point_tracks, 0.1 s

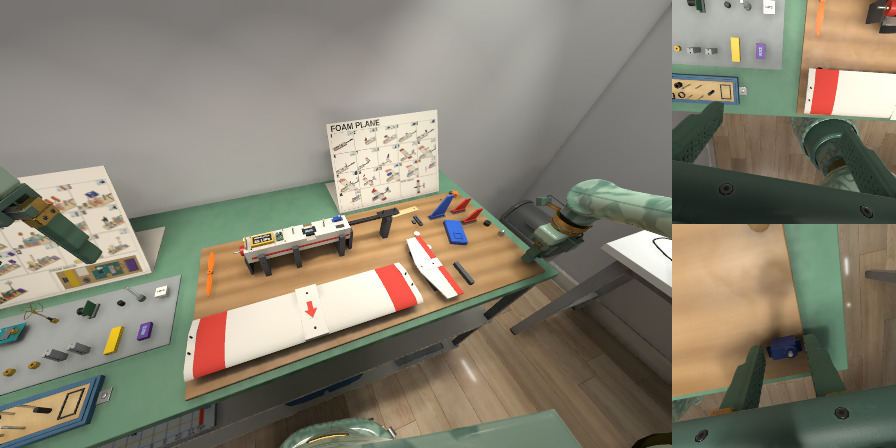R 565 90 641, 0 68 73, 95 -24 22, 38. L -379 43 283, 0 69 72, 99 -10 10, 110. Base. Head -8 46. Camera 564, 0 -69 -72
0: (563.6, 226.2, 0.554)
1: (524.8, 257.1, 0.635)
2: (540.0, 251.7, 0.648)
10: (-98.3, 177.7, 0.196)
11: (91.2, 251.3, 0.289)
12: (-24.0, 263.6, 0.277)
base: (0.000, 0.000, 0.000)
head: (-0.138, 0.805)

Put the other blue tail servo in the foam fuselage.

0: (563.7, 225.9, 0.553)
1: (529.9, 255.1, 0.639)
2: (535.1, 253.2, 0.643)
10: (-98.5, 177.8, 0.196)
11: (91.0, 251.3, 0.289)
12: (-24.1, 263.6, 0.277)
